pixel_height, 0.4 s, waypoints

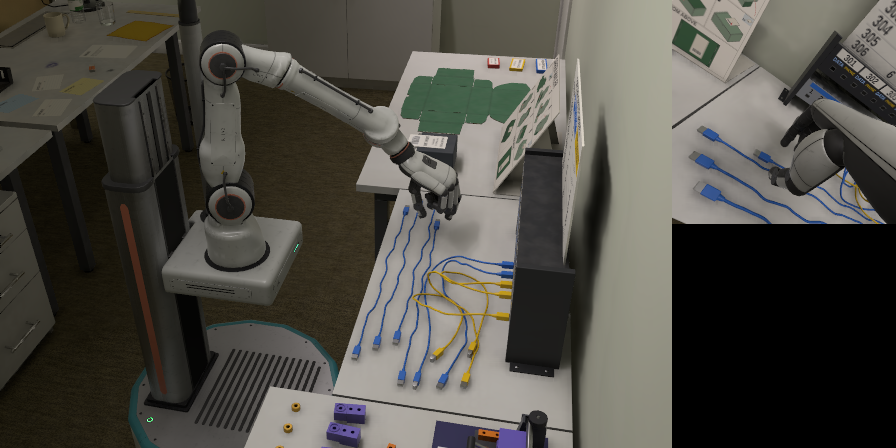R 224 1085 1687, 4 100 5, 97 -2 -23, 27, tips 21 33 176, 22 100 178, 9 62 105, -14 57 94, -30 56 84. Base. Camera 1144, -2 55 83, 100 3 0

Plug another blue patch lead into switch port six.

R436216047500500500480t500514500i500485500m500500499r500500500l500500500
